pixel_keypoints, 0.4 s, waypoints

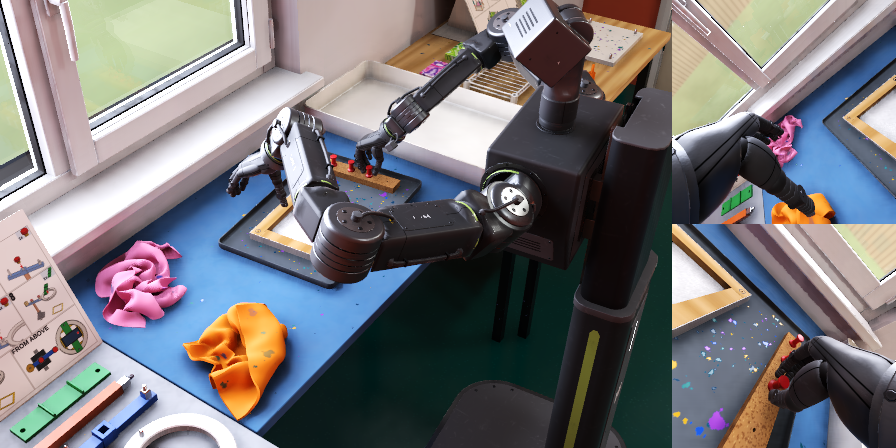R 81 -132 2069, 2 79 61, -86 -29 41, 17, tips 13 24 105, 18 53 106, 3 54 106, -11 55 102, -23 56 91. L -141 -56 1618, 1 79 61, 86 30 -41, 81, tips 13 10 103, 18 -89 104, 3 -90 105, -11 -90 102, -24 -88 86. Base. Camera 1193, -1 -79 -61

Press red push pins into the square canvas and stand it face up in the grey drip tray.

R532355500536421502528417499t500507500i500489500m500490500r500492500l500493500 L421375500 B500500500
